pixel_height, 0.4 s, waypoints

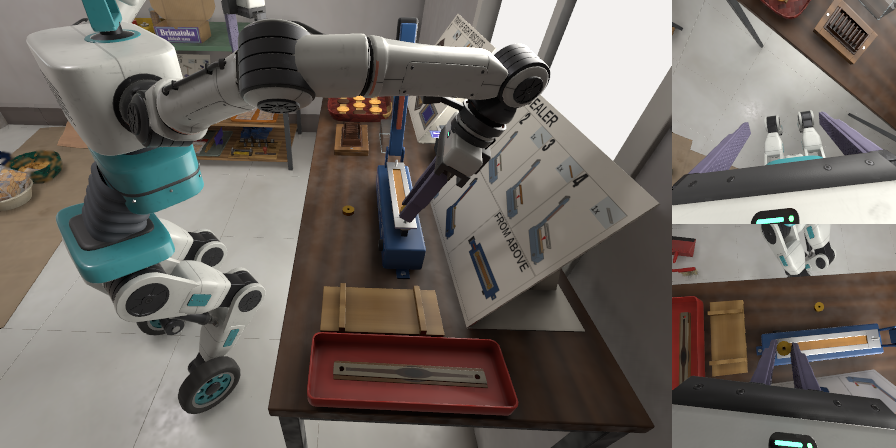R 135 389 486, -37 92 11, 28 0 96, 26. L -223 294 977, 0 100 0, 67 0 -74, 128. Base. Camera 504, 1 66 75, 100 -1 0

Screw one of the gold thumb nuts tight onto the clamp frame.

R408212103500500500491 B500500500
